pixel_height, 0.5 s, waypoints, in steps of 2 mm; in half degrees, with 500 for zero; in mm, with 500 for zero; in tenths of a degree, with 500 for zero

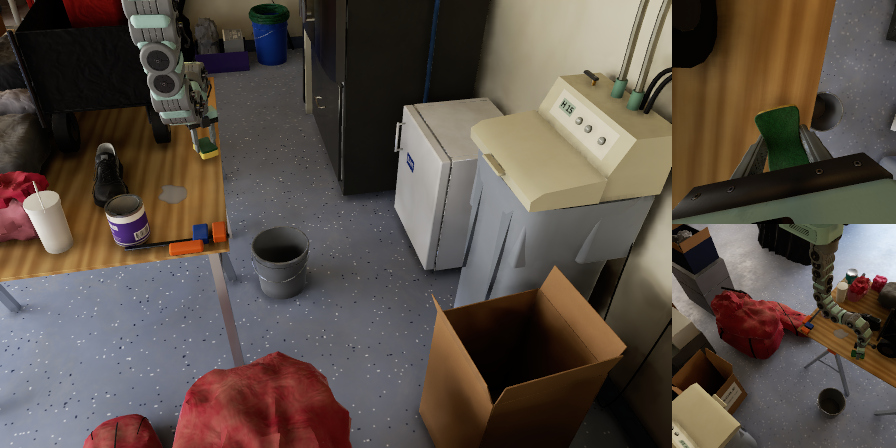R -475 1071 1751, 0 100 1, 83 0 56, 52. Base. Camera 1826, 0 64 77, 100 -1 0

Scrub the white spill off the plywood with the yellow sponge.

R190157375498451499499 B500500500
